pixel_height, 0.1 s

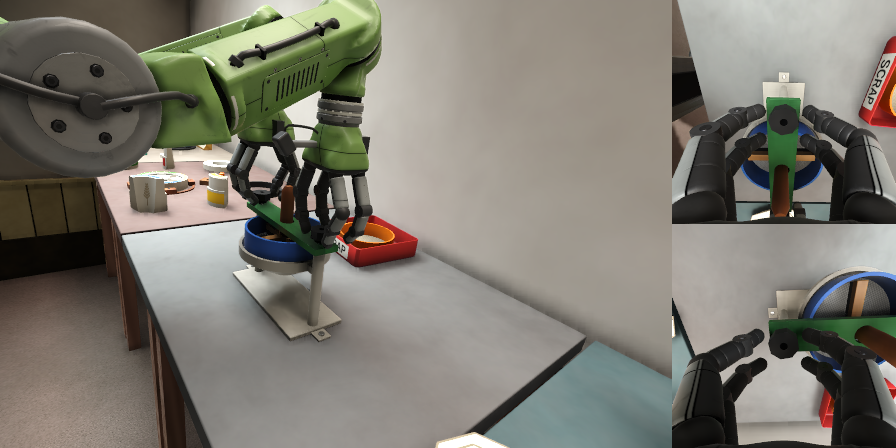R 7 187 486, 0 100 0, -59 0 81, 40, tips 19 -28 146, 18 27 147, -18 28 147, -18 -28 146. L -111 187 632, 0 100 0, 80 0 60, 39, tips 18 27 147, 18 -28 146, -18 -28 147, -18 27 146. Base. Camera 355, 4 34 94, 99 -11 0

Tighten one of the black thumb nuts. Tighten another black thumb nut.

R325227167500445500501t500500501i500500500m500500500r500500500 L267193169500446500501t500500500i500500500m500500500r500500500 B500500500
